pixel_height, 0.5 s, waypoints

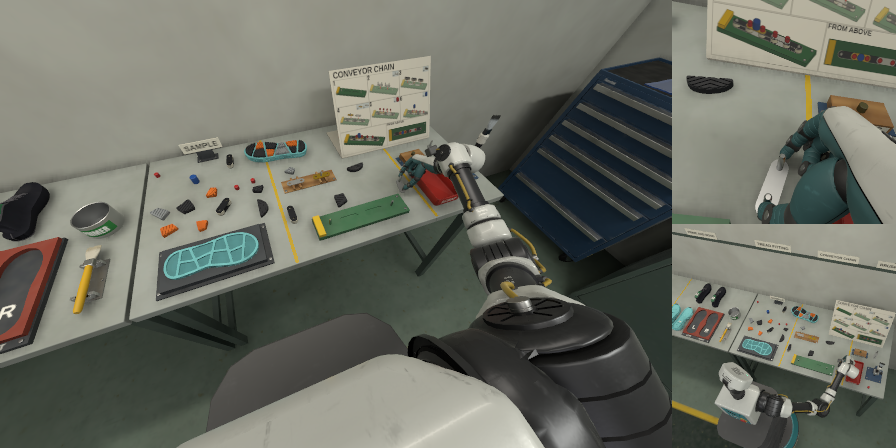R 253 571 593, -45 89 -6, -12 0 99, 31, tips 15 13 125, 15 75 125, 6 44 71, -10 40 63, -21 39 58. Base. Camera 601, 1 82 57, 100 -1 0

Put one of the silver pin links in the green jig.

R414167089500532500485t501509499i501491499m500500495r500500496l500500496 B500500500
